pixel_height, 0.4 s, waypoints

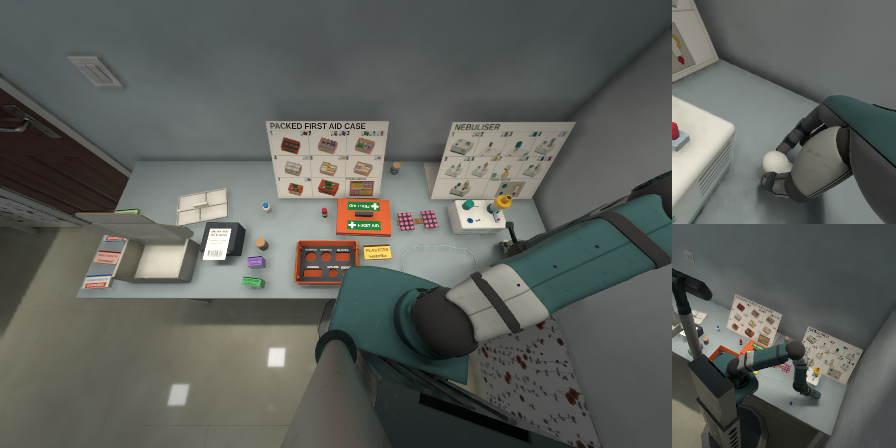R 636 789 266, 0 92 39, 100 0 -1, 13, tips 15 27 124, 15 66 125, 7 44 63. Base. Camera 822, 0 92 40, 100 0 0

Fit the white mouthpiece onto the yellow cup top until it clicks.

R520237095500500500487t501511498i501489497m500501500 B500500500
